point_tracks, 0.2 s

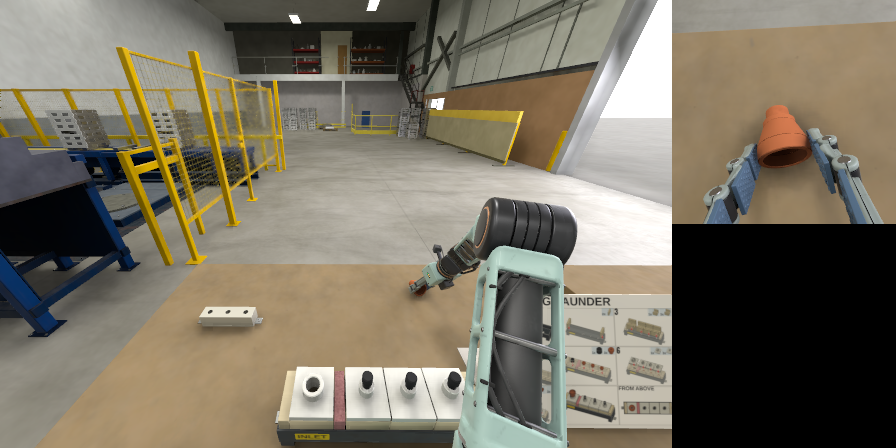R 326 244 863, -13 56 82, 96 -13 25, 54. Base. Camera 653, 0 -89 -46
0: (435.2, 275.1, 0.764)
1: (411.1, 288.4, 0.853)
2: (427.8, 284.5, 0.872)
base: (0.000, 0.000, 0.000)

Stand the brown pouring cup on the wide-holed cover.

0: (434.9, 270.5, 0.748)
1: (411.7, 284.9, 0.838)
2: (426.9, 281.4, 0.854)
